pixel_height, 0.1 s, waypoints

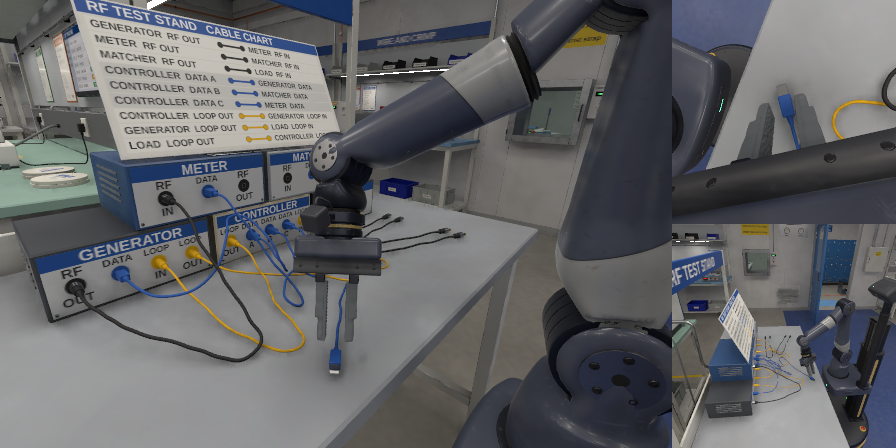R 4 270 356, -2 91 -42, -100 0 5, 24. Base. Camera 319, 1 33 94, 100 -2 0

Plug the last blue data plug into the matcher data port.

R334342029500500500500 B500500500
